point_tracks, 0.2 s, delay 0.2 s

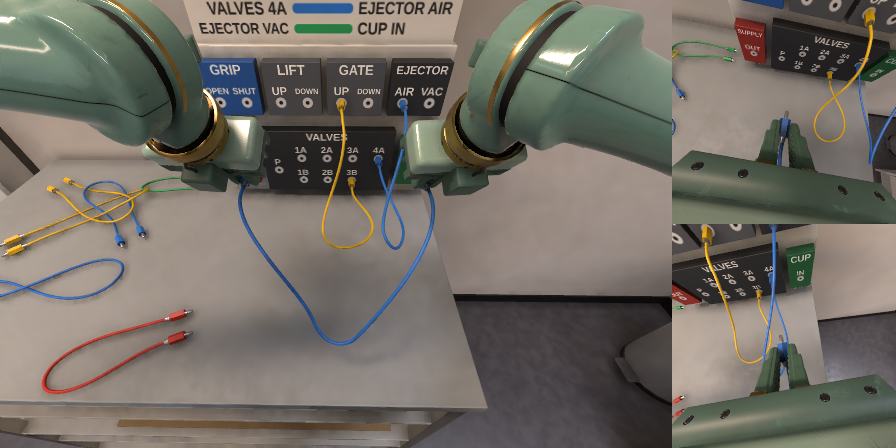R 125 -63 388, -6 16 99, 100 -6 7, 12. L -127 -67 388, 6 15 99, 100 7 -7, 13. Base. Head 0 46. Camera 1286, 0 -69 -72
0: (470.9, 138.4, 0.270)
1: (413.5, 178.6, 0.387)
2: (435.9, 177.4, 0.389)
10: (196.9, 134.5, 0.270)
11: (255.6, 175.3, 0.387)
12: (232.2, 173.9, 0.389)
base: (0.000, 0.000, 0.000)
head: (-0.001, 0.803)

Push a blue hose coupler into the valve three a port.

0: (468.6, 138.2, 0.270)
1: (416.4, 178.3, 0.388)
2: (430.4, 177.5, 0.389)
10: (194.6, 134.8, 0.270)
11: (249.7, 175.2, 0.388)
12: (235.4, 174.3, 0.389)
base: (0.000, -0.002, -0.017)
head: (0.000, 0.801)
